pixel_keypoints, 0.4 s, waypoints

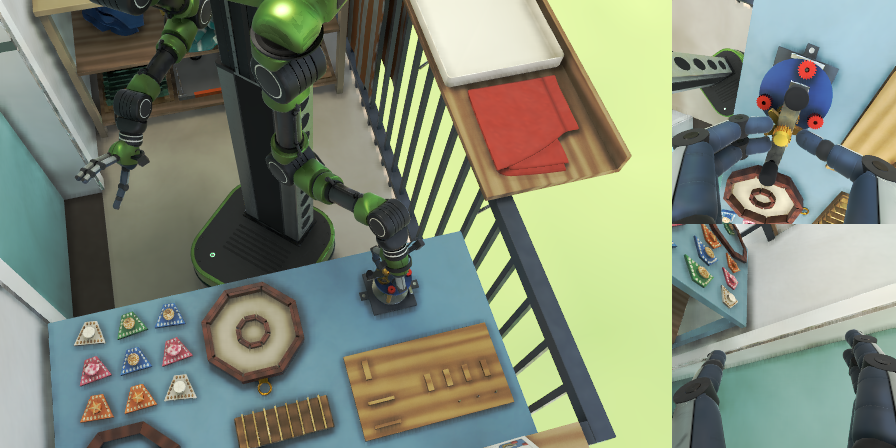R -604 -85 1644, -45 85 -28, -27 -43 -86, 126, tips 0 -75 146, 12 74 147, -12 74 147. L 130 124 1650, -10 34 94, 47 85 -25, 22, tips 0 20 130, 12 -19 131, -12 -19 131. Base. Camera 1674, 3 -45 -89

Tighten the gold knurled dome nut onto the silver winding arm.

R291393501282469500249428500t500500500i500500500m500500500 L558550500552577501546562499t500492500i500507500m500508500 B500500500
